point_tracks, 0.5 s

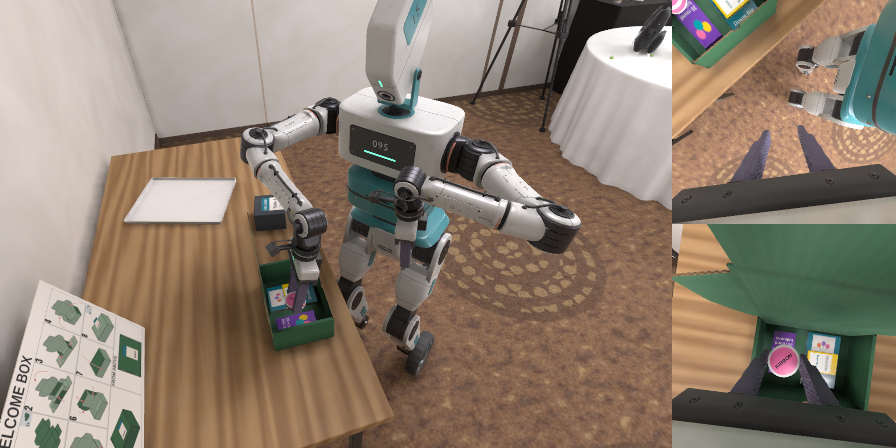R -110 200 1054, -20 78 59, -28 -62 73, 54. L 189 81 1064, 10 66 75, 24 -74 62, 50. Base. Camera 953, 0 -76 -65
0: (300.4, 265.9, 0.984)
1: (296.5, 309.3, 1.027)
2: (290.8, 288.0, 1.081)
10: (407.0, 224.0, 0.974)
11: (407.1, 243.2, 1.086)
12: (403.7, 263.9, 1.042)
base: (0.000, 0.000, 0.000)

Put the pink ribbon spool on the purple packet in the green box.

0: (301.5, 279.9, 1.017)
1: (296.9, 318.8, 1.067)
2: (292.6, 302.4, 1.108)
10: (407.0, 224.0, 0.974)
11: (407.1, 243.2, 1.086)
12: (403.8, 264.0, 1.042)
